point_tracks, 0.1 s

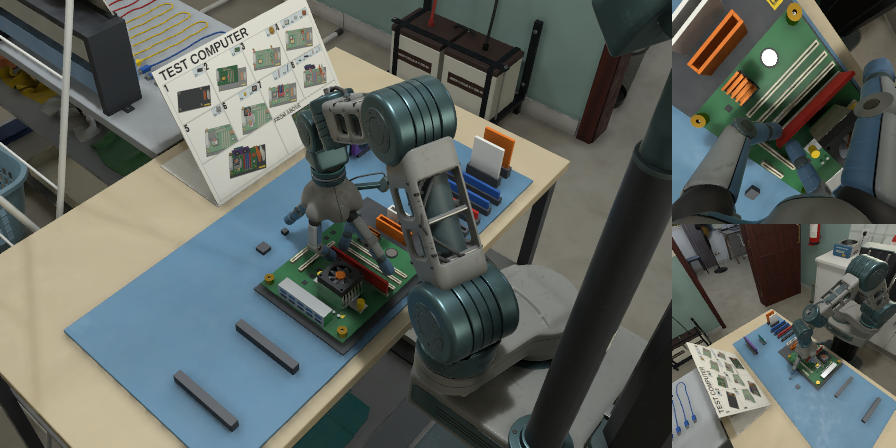R 2 45 1353, 9 78 62, -66 51 -55, 14, tips 0 -17 158, 121 0 141, 0 16 157, -122 0 140. Base. Camera 1070, 1 -70 -72
0: (330.2, 195.1, 1.279)
1: (342.0, 242.4, 1.362)
2: (329.9, 252.1, 1.344)
3: (0.000, -0.017, 0.158)
4: (0.121, 0.000, 0.141)
5: (0.000, 0.016, 0.157)
6: (-0.122, 0.000, 0.140)
base: (0.000, 0.000, 0.000)

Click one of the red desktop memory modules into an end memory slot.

0: (330.2, 193.1, 1.277)
1: (342.0, 240.6, 1.360)
2: (329.8, 250.3, 1.342)
3: (0.000, -0.016, 0.157)
4: (0.123, 0.000, 0.139)
6: (-0.123, 0.000, 0.139)
